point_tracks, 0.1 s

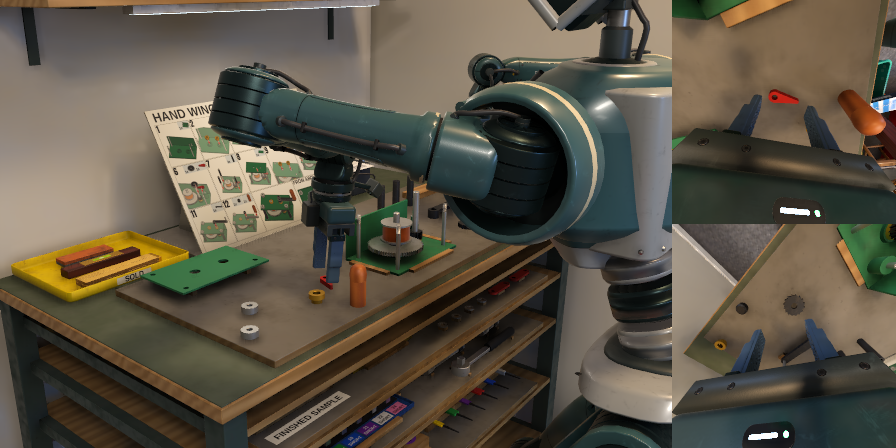R 296 -104 1470, 1 95 31, -94 11 -32, 57. L -17 73 1196, -8 96 28, 33 29 -90, 60. Base. Camera 490, 0 -95 -32
0: (482.2, 113.8, 1.434)
1: (495.5, 170.5, 1.483)
2: (462.6, 173.9, 1.458)
10: (330.5, 197.6, 1.162)
11: (332.8, 275.6, 1.160)
12: (317.4, 258.9, 1.232)
base: (0.000, 0.000, 0.000)

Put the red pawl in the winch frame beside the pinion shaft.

0: (482.2, 113.8, 1.434)
1: (495.4, 170.5, 1.483)
2: (462.5, 173.9, 1.458)
10: (329.9, 203.7, 1.167)
11: (332.6, 281.4, 1.165)
12: (317.6, 264.5, 1.237)
